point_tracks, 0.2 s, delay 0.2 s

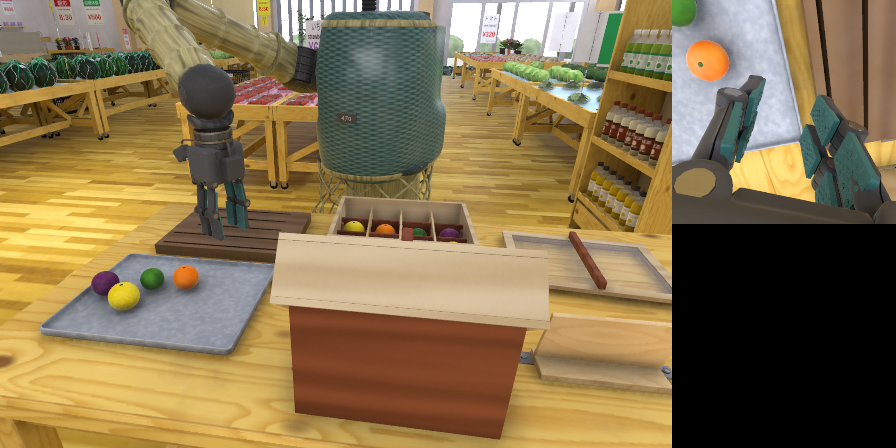R -204 -3 765, 1 91 43, 62 -34 71, 44. Base. Camera 423, 0 -91 -42
0: (215.6, 158.1, 0.714)
1: (209.7, 227.4, 0.743)
2: (238.0, 215.7, 0.788)
base: (0.000, 0.000, 0.000)

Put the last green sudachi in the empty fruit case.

0: (147.0, 169.4, 0.681)
1: (141.2, 240.3, 0.713)
2: (178.2, 229.8, 0.750)
